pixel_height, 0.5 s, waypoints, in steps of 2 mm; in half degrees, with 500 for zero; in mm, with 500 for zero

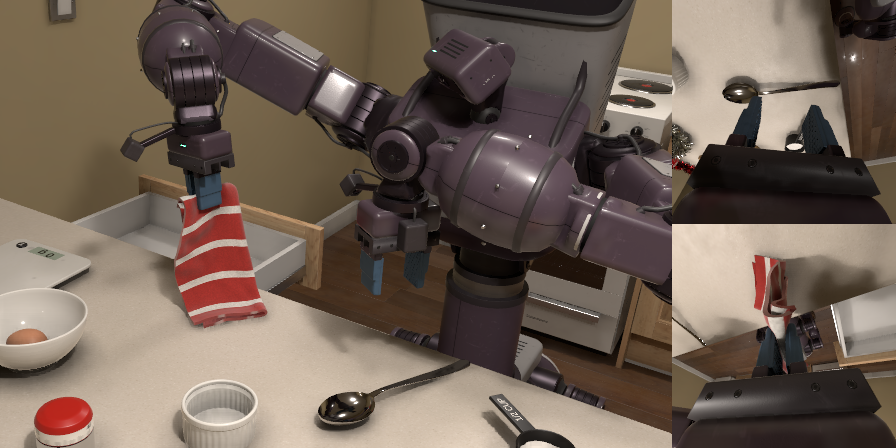R -166 444 1096, 12 99 -6, -69 12 71, 8. L 104 464 910, 1 100 0, 91 0 41, 52. Camera 1525, 3 40 92, 100 -6 0

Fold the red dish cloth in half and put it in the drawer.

R237162552502489494496 L392277531
